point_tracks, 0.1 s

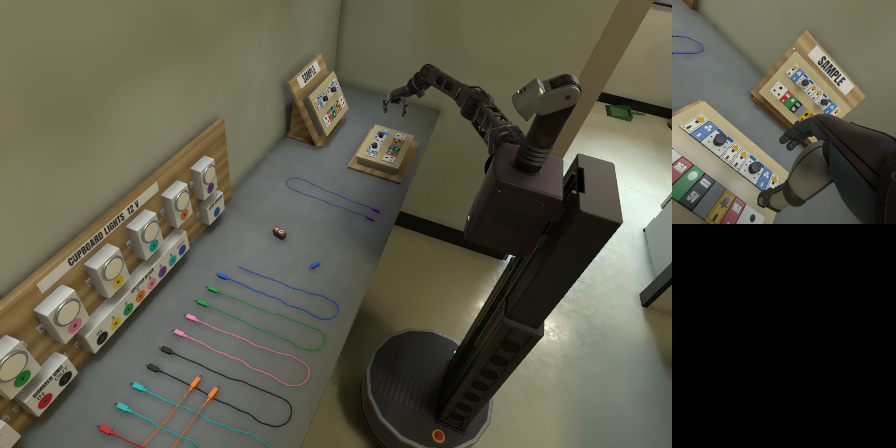R 234 -447 1689, -10 71 70, -93 -31 19, 60, tips 12 3 105, 20 75 105, 5 75 105, -8 34 55, -18 33 50. Base. Camera 1026, 10 -71 -70
0: (399.8, 82.5, 1.605)
1: (403.3, 113.5, 1.681)
2: (384.1, 108.2, 1.696)
3: (0.012, 0.003, 0.105)
4: (0.020, 0.075, 0.105)
5: (0.005, 0.075, 0.105)
6: (-0.008, 0.034, 0.055)
7: (-0.018, 0.033, 0.050)
base: (0.000, 0.000, 0.000)

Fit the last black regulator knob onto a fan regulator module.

0: (400.0, 82.1, 1.606)
1: (403.5, 113.1, 1.682)
2: (384.4, 107.9, 1.697)
4: (0.020, 0.076, 0.105)
6: (-0.008, 0.034, 0.054)
